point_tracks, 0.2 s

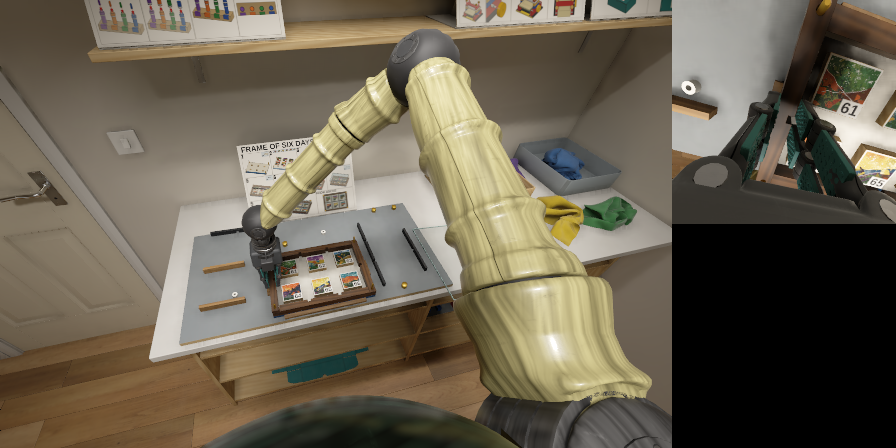R -195 162 890, -3 72 69, 97 -15 19, 19. Base. Head -24 44. Camera 1651, 0 -72 -70
0: (265.1, 250.5, 0.807)
1: (264.0, 277.7, 0.886)
2: (277.2, 275.4, 0.894)
base: (0.000, 0.000, 0.000)
head: (-0.418, 0.771)

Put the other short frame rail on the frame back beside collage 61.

0: (264.8, 250.7, 0.808)
1: (267.1, 277.3, 0.889)
2: (273.7, 276.1, 0.893)
head: (-0.416, 0.771)
